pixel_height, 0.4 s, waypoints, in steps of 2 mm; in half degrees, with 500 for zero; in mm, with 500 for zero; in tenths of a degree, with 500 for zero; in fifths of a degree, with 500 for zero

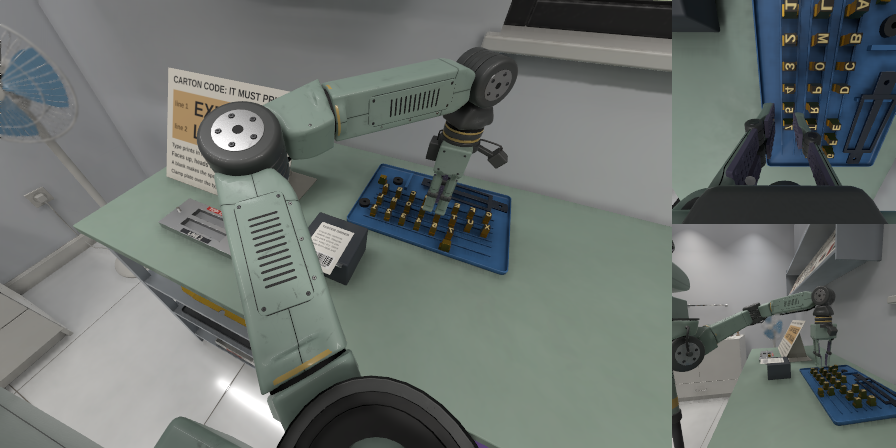R 219 386 437, 0 100 0, 44 0 90, 24. Base. Head 21 46. Camera 1319, 0 73 69, 100 0 0

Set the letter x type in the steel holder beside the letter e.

R489217441501500499500 B500500500
